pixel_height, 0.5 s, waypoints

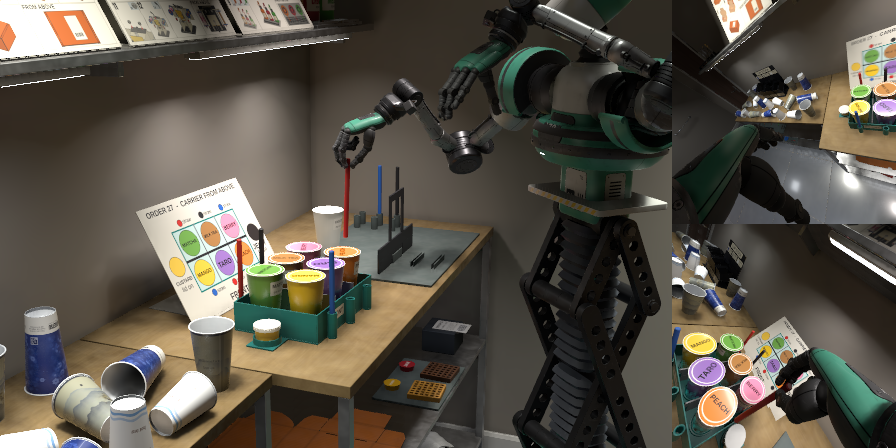R 34 409 2071, -22 97 -5, -95 -23 -20, 5, tips 17 43 121, 24 62 125, 7 63 126, -10 40 66, -21 39 59. L 256 224 1650, 0 100 0, 94 0 35, 96, tips 15 12 123, 21 -106 124, 4 -106 125, -13 -107 122, -28 -104 102. Base. Camera 754, 0 26 97, 100 1 0

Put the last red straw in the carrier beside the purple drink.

R361186325500471496495t499503499i500500500m500496499r500500500l500500499 L469110530500500500500 B500500500
